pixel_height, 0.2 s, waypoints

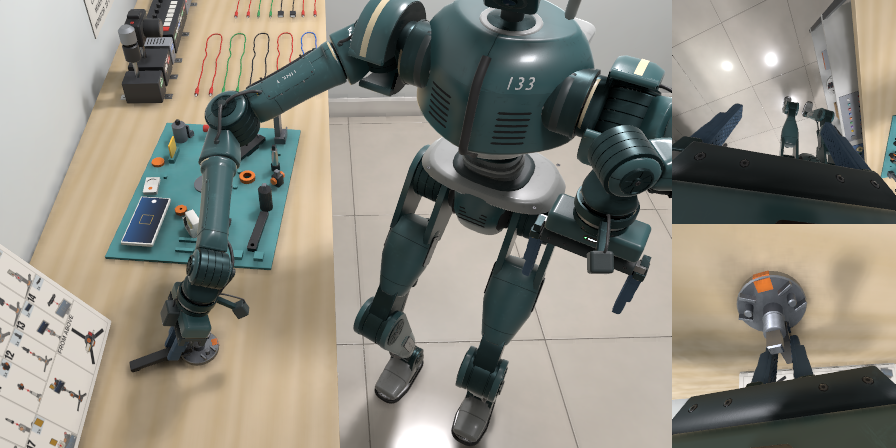R -302 996 659, -43 89 -16, 34 0 -94, 19. L 312 653 531, 0 100 0, -85 0 53, 110. Base. Camera 1025, 0 71 70, 100 0 0

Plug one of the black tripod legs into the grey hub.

R173348025500500500481 L573282372
